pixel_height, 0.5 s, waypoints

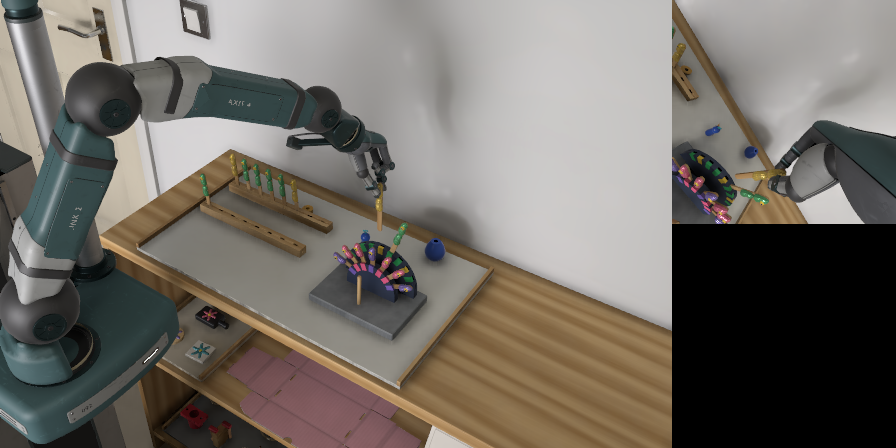R 79 812 1145, 29 94 -19, 54 1 84, 0, tips 15 34 125, 16 57 126, 7 43 73. Base. Camera 1075, 0 62 79, 100 0 0

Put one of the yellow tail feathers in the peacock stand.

R380199233500500500499t500502500i500498499m500501500 B501500500
